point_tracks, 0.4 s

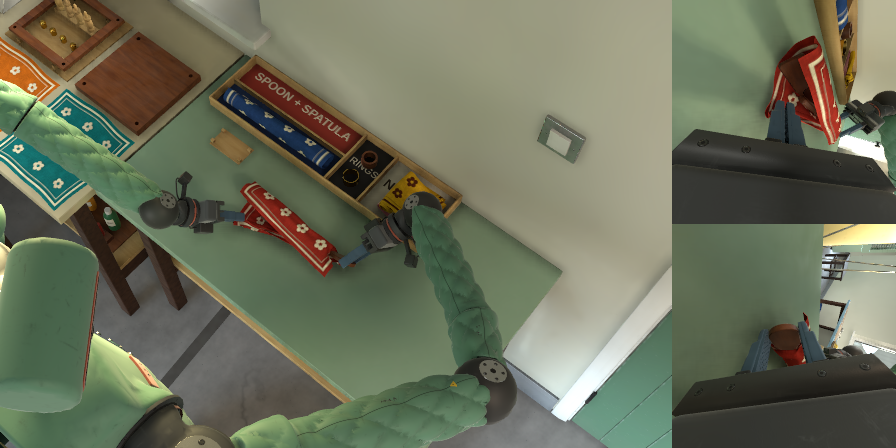R 30 85 1959, -77 54 34, -39 3 -92, 39. L -232 -16 2027, 76 8 64, 64 -13 -75, 2. Base. Camera 1809, 0 -47 -88
0: (389.6, 231.8, 1.918)
1: (352.9, 259.1, 1.986)
2: (343.2, 260.9, 1.932)
10: (193.0, 211.9, 1.950)
11: (239.7, 215.7, 2.019)
12: (234.6, 216.9, 2.035)
base: (0.000, 0.000, 0.000)

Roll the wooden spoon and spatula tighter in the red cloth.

0: (389.6, 231.7, 1.918)
1: (352.3, 259.2, 1.982)
2: (344.0, 260.7, 1.936)
10: (194.0, 211.8, 1.950)
11: (240.4, 214.7, 2.020)
12: (235.6, 216.1, 2.035)
